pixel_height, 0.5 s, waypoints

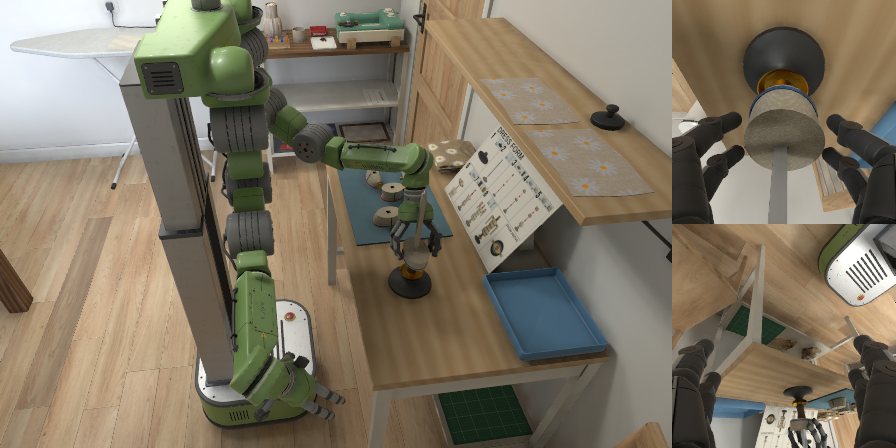R -51 928 520, 30 86 42, -74 -6 67, 126, tips 18 -74 147, 18 74 147, -18 74 147, -18 -74 147. L 226 921 916, 5 89 -45, 99 1 14, 79, tips 18 47 146, 18 -48 146, -18 -48 147, -18 48 147. Base. Camera 1049, 0 67 75, 100 -1 0

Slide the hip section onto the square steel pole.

R309383121i500500500m500500500r500500500 L413240146500500500502t500501500i500500500m500500500r500500500 B500500500
